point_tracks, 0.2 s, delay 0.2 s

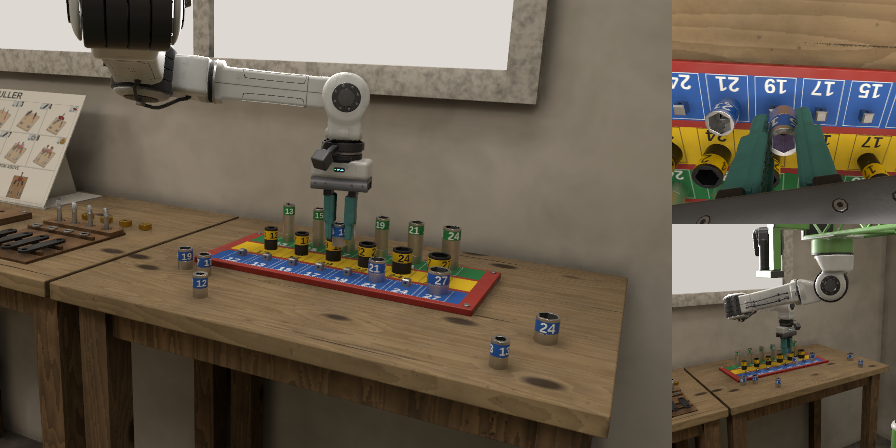R 6 11 1113, -4 97 23, -98 -9 19, 22. Base. Camera 356, 4 -97 -24
0: (341.6, 159.2, 1.085)
1: (350.7, 230.9, 1.109)
2: (326.2, 228.7, 1.117)
base: (0.000, 0.000, 0.000)

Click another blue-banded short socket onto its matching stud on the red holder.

0: (300.8, 156.7, 1.137)
1: (304.3, 224.7, 1.163)
2: (293.4, 223.7, 1.167)
